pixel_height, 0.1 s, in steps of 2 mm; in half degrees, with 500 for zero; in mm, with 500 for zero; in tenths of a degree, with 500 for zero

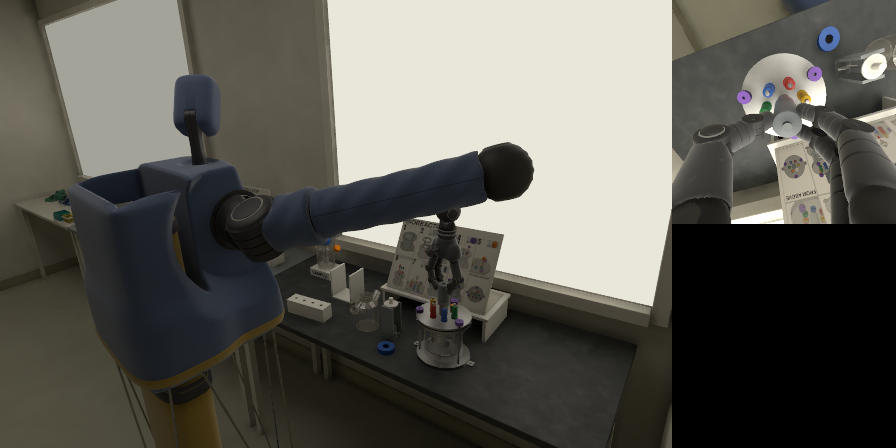R 317 684 1291, -2 100 2, -48 -3 88, 25, tips 0 -23 175, 15 25 178, -15 25 177. Base. Camera 954, -2 33 95, 100 6 0

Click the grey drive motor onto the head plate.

R444287131500500500485t500536482i500467485m500467485
